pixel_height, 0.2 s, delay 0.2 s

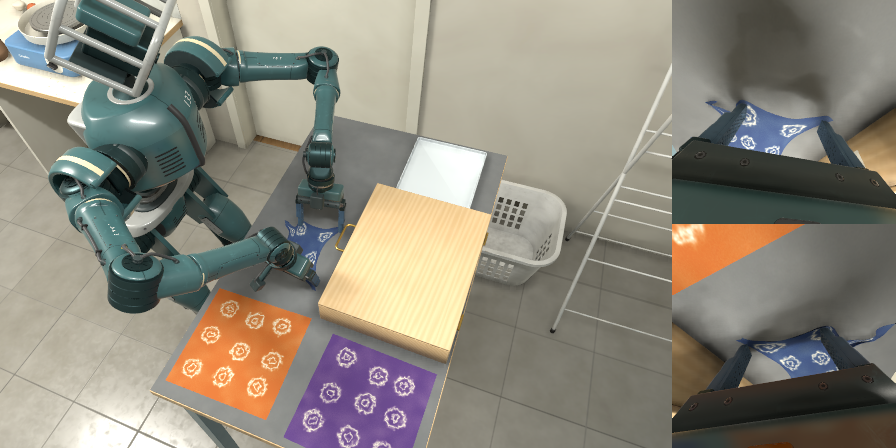R -147 1076 675, 15 96 25, -86 0 50, 97. L -92 1076 828, -7 96 -28, 97 0 -23, 99. Base. Camera 1091, -4 79 61, 100 5 0

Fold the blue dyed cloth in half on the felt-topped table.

R297281001495500504502 L325222000506499499503 B500500500
